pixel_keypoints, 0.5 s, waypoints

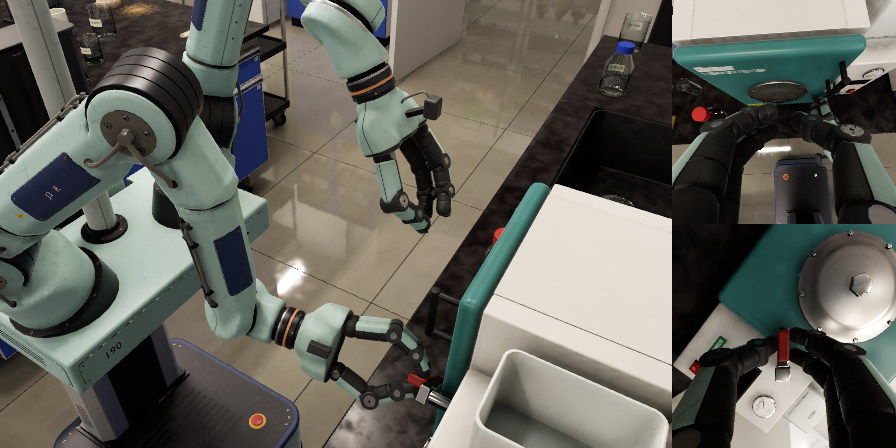R 111 218 809, 93 33 -14, 31 -94 -13, 11, tips 0 -18 176, 15 15 177, -15 16 177. L 126 -19 781, 42 84 34, -53 53 -66, 16, tips 0 20 176, 15 -18 178, -15 -18 178. Camera 1694, 0 -77 -64

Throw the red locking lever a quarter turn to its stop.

R500673497578714494580698488t500514494i500493497m500490496 L555364500582490498594467502t500500500i500500499m500500500
